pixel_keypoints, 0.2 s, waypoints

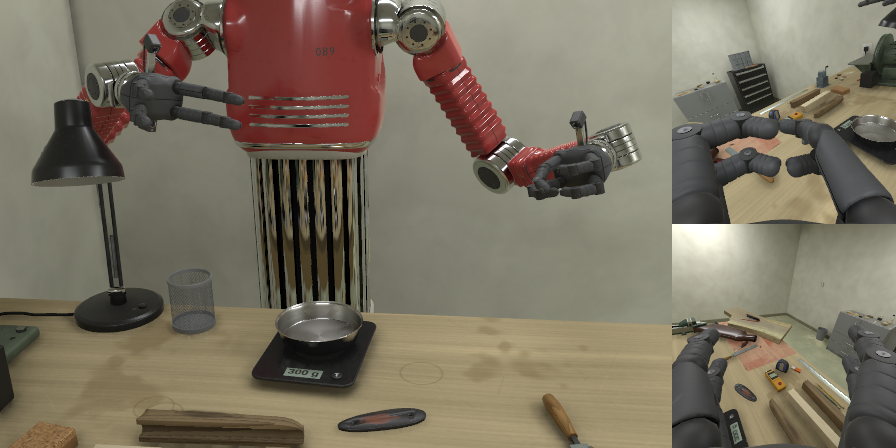R -204 -161 1023, 67 29 -68, -72 7 -69, 126, tips 18 -74 147, 18 74 147, -18 74 147, -18 -74 147. L 329 -58 1128, -70 33 -64, -68 0 74, 0, tips 0 2 146, 18 -12 110, -18 -11 109, -18 11 108. Camera 624, -3 -94 -33

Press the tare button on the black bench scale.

R314307500398332500309326500 L737416491691454497703453496t500500501i500500498m500500500r500500500
